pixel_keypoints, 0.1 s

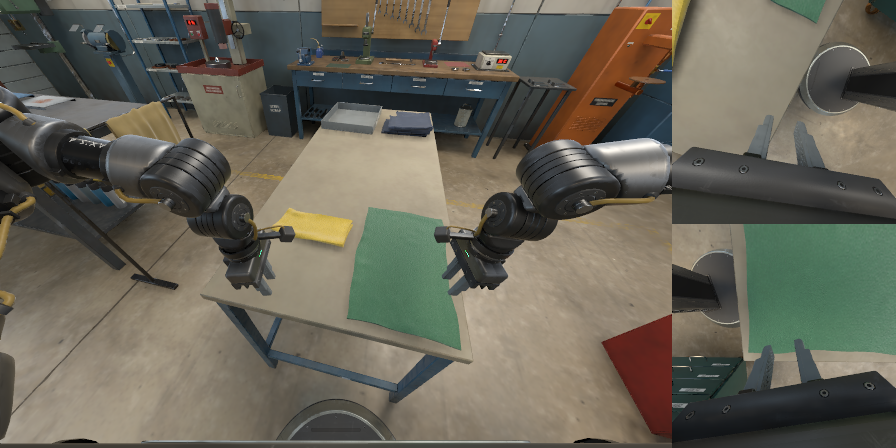R 261 133 507, -14 70 71, 1 -71 70, 30. L -154 133 506, 14 70 70, 0 71 -71, 30. Base. Head 0 45. Camera 1404, 0 -71 -71

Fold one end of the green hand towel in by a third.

R645538500 L409537500 B500500495
